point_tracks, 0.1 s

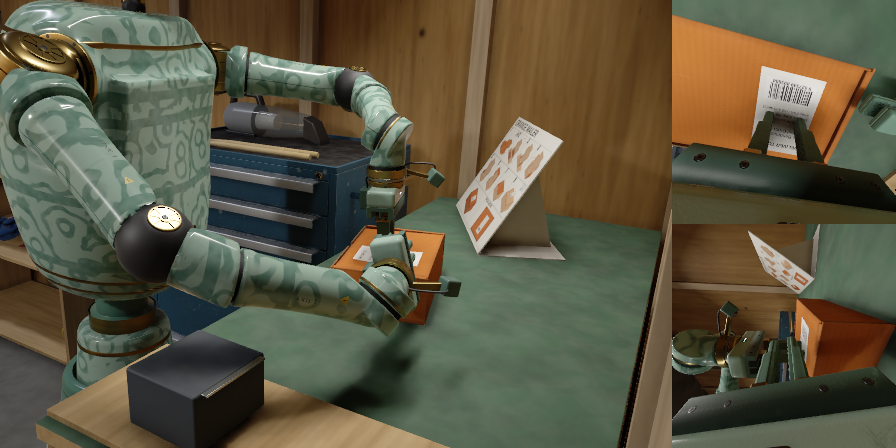R 115 46 975, 28 -27 92, 23 95 21, 12. L 89 47 1072, 1 96 29, -27 28 -92, 30. Base. Camera 450, 3 -96 -29
0: (391.1, 276.8, 0.865)
1: (403.6, 241.8, 0.972)
2: (407.6, 260.3, 0.978)
10: (385.5, 183.9, 1.037)
11: (382.0, 253.8, 1.049)
12: (387.4, 244.9, 1.095)
base: (0.000, 0.000, 0.000)

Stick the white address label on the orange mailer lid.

0: (387.2, 269.7, 0.816)
1: (400.5, 233.5, 0.924)
2: (404.7, 253.0, 0.930)
10: (385.6, 185.4, 1.038)
11: (382.5, 255.3, 1.050)
12: (387.9, 246.0, 1.096)
